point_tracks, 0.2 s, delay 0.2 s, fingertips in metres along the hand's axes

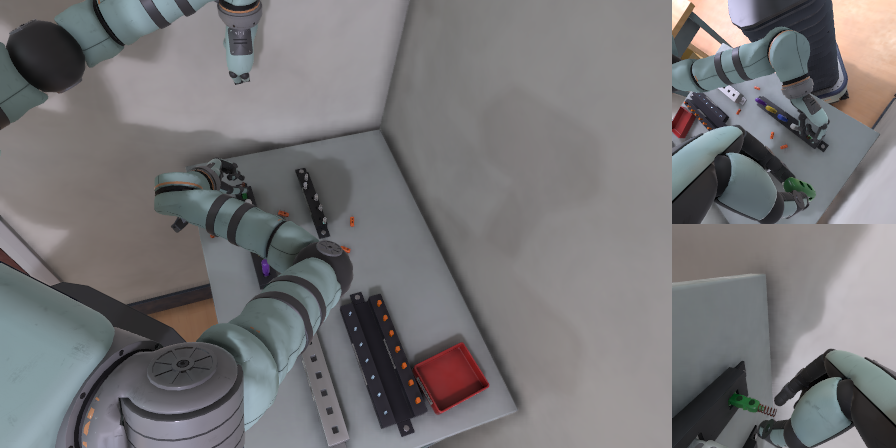R -196 -85 973, 61 21 77, -32 -82 47, 10, tips 13 23 105, 13 55 105, 6 36 62. L -168 -267 817, -16 -1 99, -11 -99 -3, 5, tips 14 -27 105, 13 -51 106, 6 -38 53. Base. Camera 865, 9 -52 -85
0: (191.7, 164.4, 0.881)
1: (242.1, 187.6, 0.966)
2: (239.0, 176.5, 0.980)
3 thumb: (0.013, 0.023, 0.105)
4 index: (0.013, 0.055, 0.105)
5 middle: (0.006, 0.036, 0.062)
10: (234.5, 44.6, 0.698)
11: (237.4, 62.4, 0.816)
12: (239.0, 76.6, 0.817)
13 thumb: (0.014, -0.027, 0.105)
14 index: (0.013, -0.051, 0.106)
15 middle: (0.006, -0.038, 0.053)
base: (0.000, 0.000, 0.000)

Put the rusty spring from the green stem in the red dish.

0: (191.7, 164.5, 0.881)
1: (242.1, 187.7, 0.966)
2: (238.9, 176.6, 0.980)
4 index: (0.013, 0.054, 0.105)
5 middle: (0.005, 0.036, 0.062)
10: (234.1, 33.1, 0.685)
11: (237.4, 50.7, 0.803)
12: (238.4, 62.6, 0.804)
13 thumb: (0.015, -0.035, 0.102)
14 index: (0.014, -0.042, 0.103)
15 middle: (0.005, -0.038, 0.053)
